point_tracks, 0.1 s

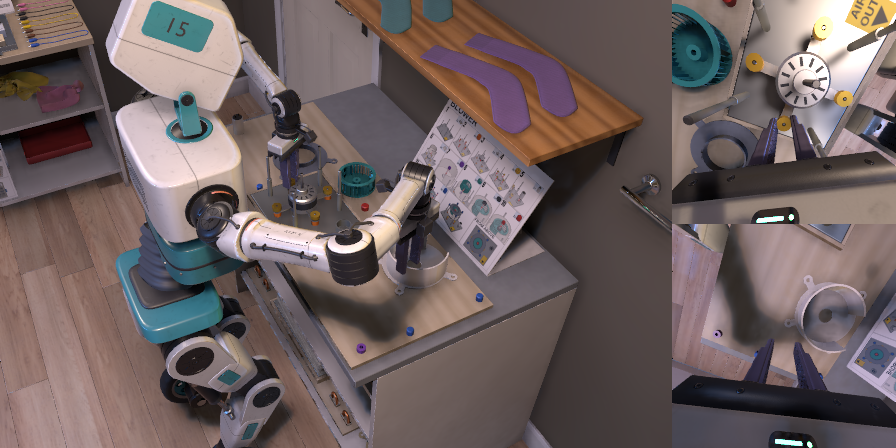R 169 91 1640, -1 72 69, 72 -48 50, 37. L -129 -124 1986, -1 72 69, -54 58 -61, 24. Base. Camera 2142, 0 -72 -69
0: (411.1, 225.0, 1.557)
1: (398.8, 268.1, 1.626)
2: (415.0, 255.9, 1.655)
10: (287.8, 145.6, 1.903)
11: (285.0, 183.6, 1.973)
12: (294.0, 175.2, 2.000)
base: (0.000, 0.000, 0.000)

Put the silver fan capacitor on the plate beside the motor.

0: (411.2, 224.9, 1.557)
1: (398.9, 268.0, 1.626)
2: (415.1, 255.8, 1.655)
10: (287.8, 145.6, 1.903)
11: (283.7, 184.8, 1.969)
12: (295.2, 174.1, 2.003)
